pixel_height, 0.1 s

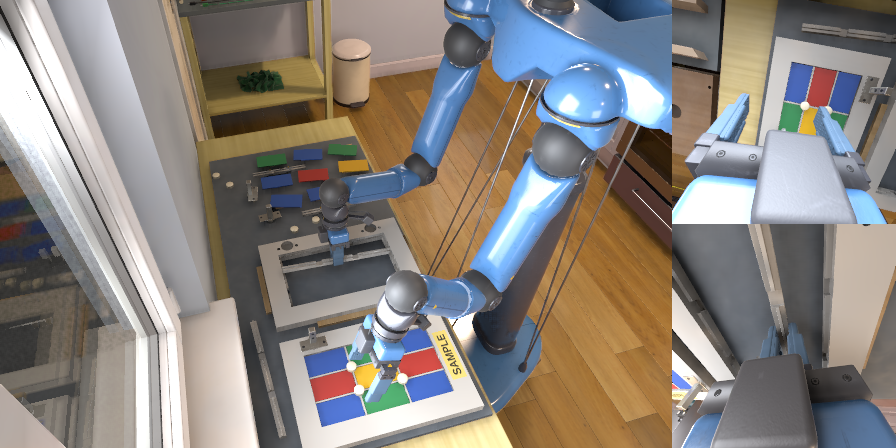R -14 1107 930, 2 99 -11, -27 12 96, 15. L 44 958 502, -32 92 -24, -28 15 95, 94. Base. Camera 1152, -1 72 69, 100 1 0

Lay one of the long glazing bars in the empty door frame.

R337257046498501498485 L364374193 B500500500
